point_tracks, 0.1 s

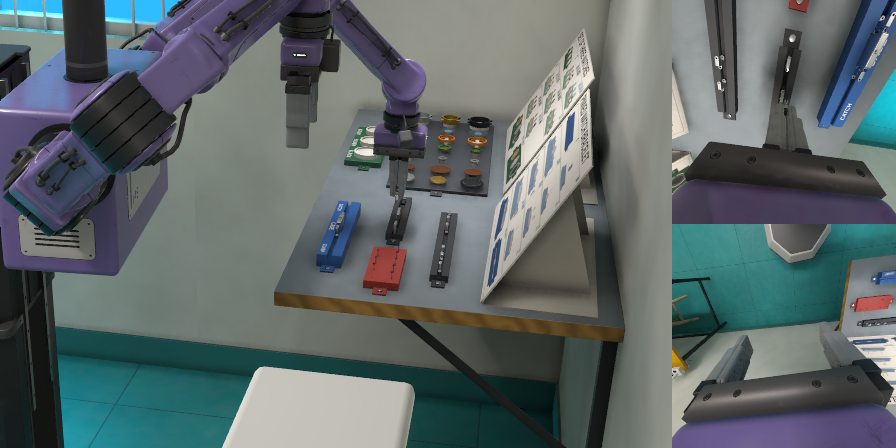R -44 -129 1469, -4 91 40, 8 -40 91, 94. L 117 -67 2130, -3 91 41, -99 -9 13, 4. Base. Camera 868, 3 -91 -40
0: (303.4, 34.5, 1.421)
1: (296.1, 138.7, 1.417)
2: (305.7, 110.9, 1.521)
10: (400.1, 127.8, 2.081)
11: (390.4, 187.1, 2.132)
12: (403.0, 188.2, 2.128)
base: (0.000, 0.000, 0.000)

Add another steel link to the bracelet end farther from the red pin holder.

0: (303.3, 34.5, 1.421)
1: (296.1, 138.7, 1.417)
2: (305.8, 110.9, 1.521)
10: (370.8, 129.1, 2.072)
11: (362.4, 188.7, 2.122)
12: (373.0, 189.7, 2.119)
